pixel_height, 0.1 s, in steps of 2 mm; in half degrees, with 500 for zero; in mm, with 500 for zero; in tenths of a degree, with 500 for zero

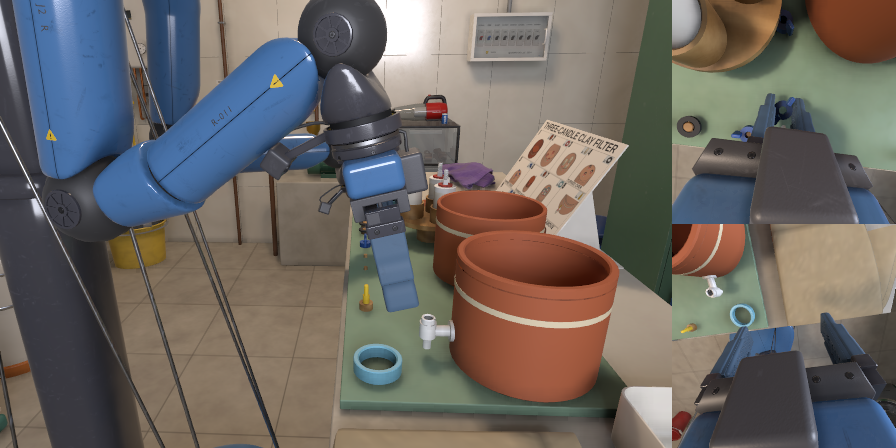R 56 196 415, 23 97 -2, -2 -2 -100, 94. L 112 367 956, 50 87 -2, -5 1 -100, 25. Base. Camera 1223, 0 33 94, 100 1 0

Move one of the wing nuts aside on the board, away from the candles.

R394270513 L387243424499500500475 B500500500
